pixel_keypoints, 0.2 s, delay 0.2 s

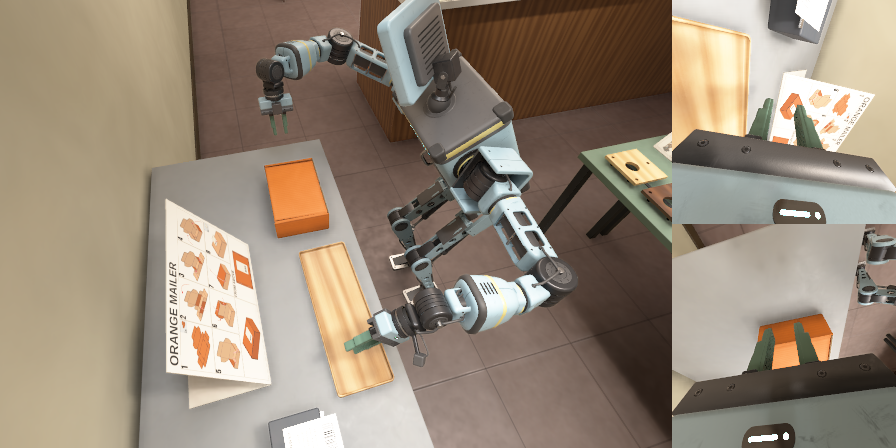R -202 -340 1319, 6 77 63, 97 -20 15, 28. L 42 291 861, -82 50 28, -51 -40 -76, 31. Base. Camera 1000, 1 -60 -80

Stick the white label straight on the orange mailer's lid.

R438310500 L574717454522745442530748446
